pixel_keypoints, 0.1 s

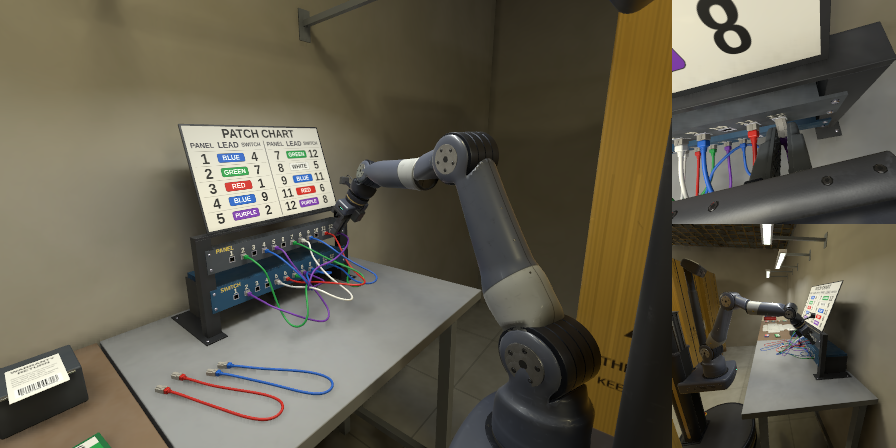R 1 20 1070, -45 72 53, 62 -17 76, 11. Base. Camera 1298, -3 -97 -22

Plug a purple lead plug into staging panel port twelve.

R513463502495508506500507499 B500500500
